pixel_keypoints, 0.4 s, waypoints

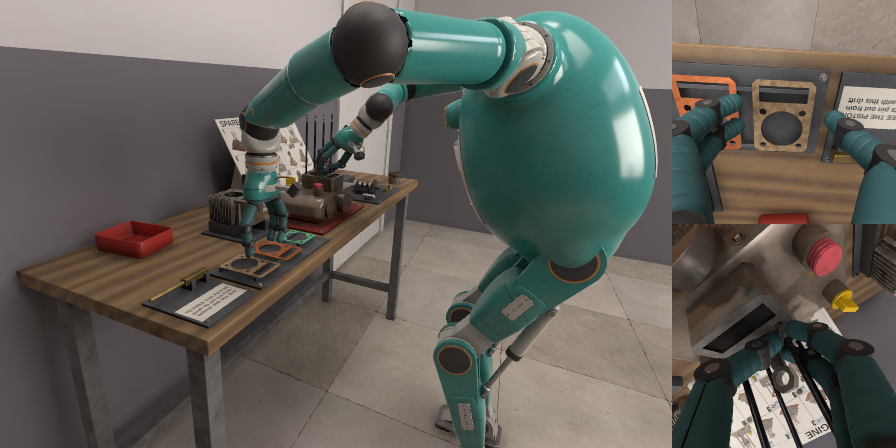R -36 -158 1160, -64 64 43, -67 -19 -71, 0, tips 0 -9 146, 12 9 147, -12 4 145. L -145 35 808, -4 94 33, -42 28 -86, 71, tips 0 45 146, 12 -43 147, -12 -43 147. Base. Camera 1063, 4 -94 -33

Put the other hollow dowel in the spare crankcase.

R514371501490418503483414498t500497500i500503500m500502500 L426462515412561512440535516t500500500i500500500m500500500 B500500500
